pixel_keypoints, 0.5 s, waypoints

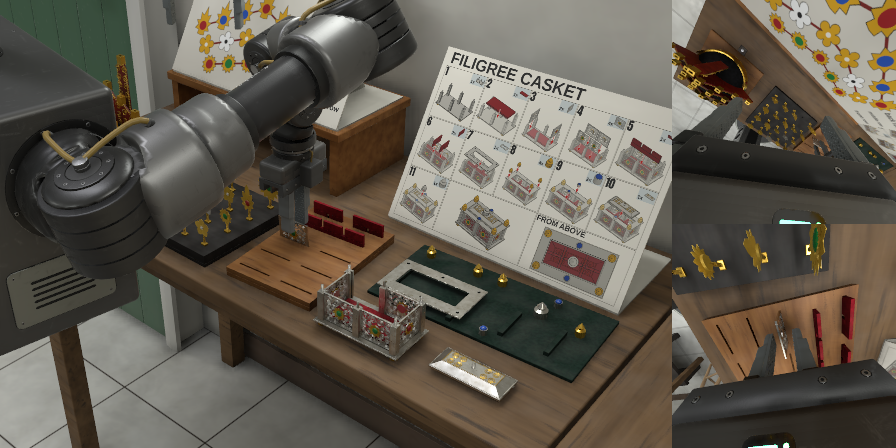R -65 -7 1409, 0 85 52, 58 -43 70, 24. L -225 -351 1525, 0 85 52, 98 10 -17, 110. Base. Camera 788, 1 -85 -52

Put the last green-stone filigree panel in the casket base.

R457391500454496506461489494 L363113500405197500333189500 B500500500
